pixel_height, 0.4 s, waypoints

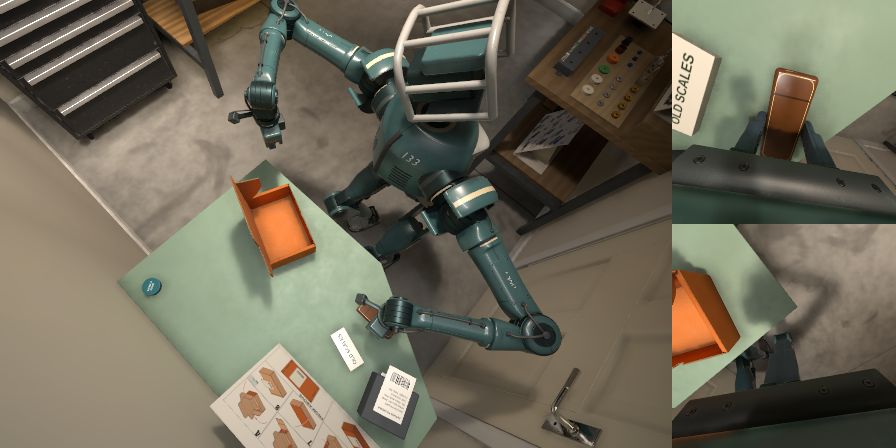R -126 850 558, 0 100 1, -35 -1 94, 0. L 203 966 58, -2 100 -1, 67 2 74, 49. Base. Camera 981, 8 94 34, 100 -8 0

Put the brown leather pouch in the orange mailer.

R271143131 L380318048500500500498 B500500500
